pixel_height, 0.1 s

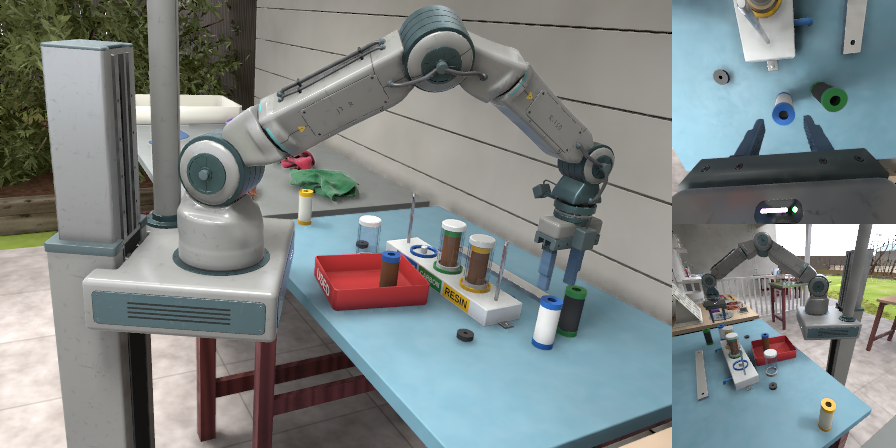R 437 420 950, -1 100 0, 90 1 44, 55. Base. Camera 557, 3 34 94, 100 -7 0

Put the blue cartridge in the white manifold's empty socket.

R552293108 B500500500
